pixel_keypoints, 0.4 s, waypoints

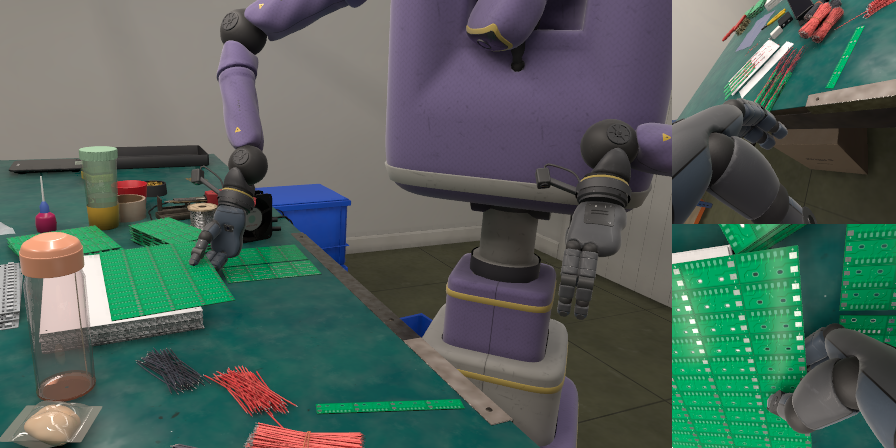R -236 66 980, -40 53 -75, 9 83 55, 0, tips 17 35 104, 26 45 106, 7 45 106. L 306 86 744, -3 96 28, 39 -25 88, 83, tips 17 11 104, 26 -92 107, 7 -92 107. Camera 1135, 3 -96 -28

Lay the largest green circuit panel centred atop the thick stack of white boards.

R397495497359551500363568505t503523489i500481488m500490495 L750464500737579500734621500
